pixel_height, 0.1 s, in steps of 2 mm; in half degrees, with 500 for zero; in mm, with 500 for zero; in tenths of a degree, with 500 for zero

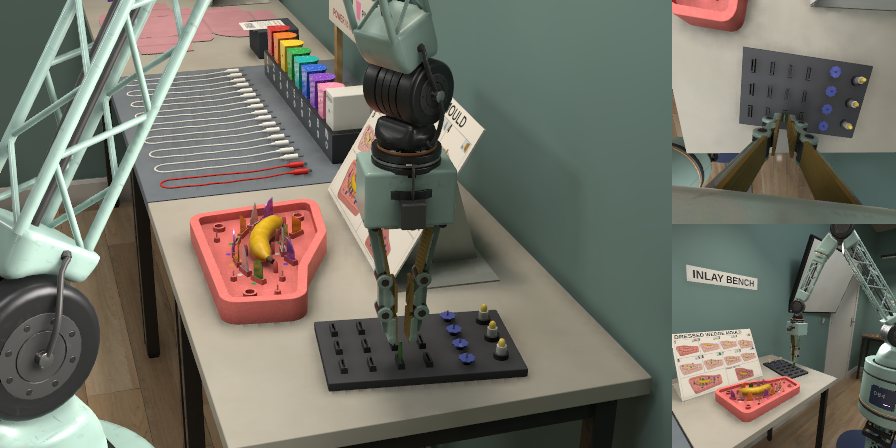R 89 772 1334, 0 100 0, 99 0 13, 14. Base. Camera 1653, 0 42 91, 100 0 0

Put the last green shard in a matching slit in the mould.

R400330434500500500500 B500500500
